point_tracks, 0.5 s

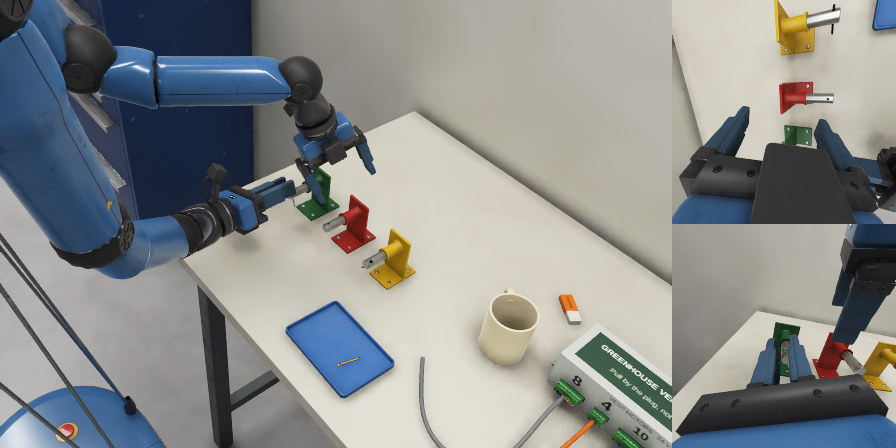R -96 -69 1247, 77 -40 49, 61 25 -75, 17. L 14 -78 1199, 32 65 68, -86 50 -7, 94. Base. Camera 900, 7 -72 -69
0: (229.0, 211.5, 1.188)
1: (278.0, 184.1, 1.261)
2: (289.1, 188.4, 1.234)
10: (320.2, 129.1, 1.117)
11: (315.5, 195.2, 1.194)
12: (370.1, 163.6, 1.203)
base: (0.000, 0.000, 0.000)

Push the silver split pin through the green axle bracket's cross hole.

0: (229.2, 211.4, 1.188)
1: (274.9, 182.9, 1.270)
2: (293.0, 189.9, 1.225)
10: (320.5, 129.2, 1.117)
11: (315.7, 195.3, 1.194)
12: (370.4, 163.7, 1.203)
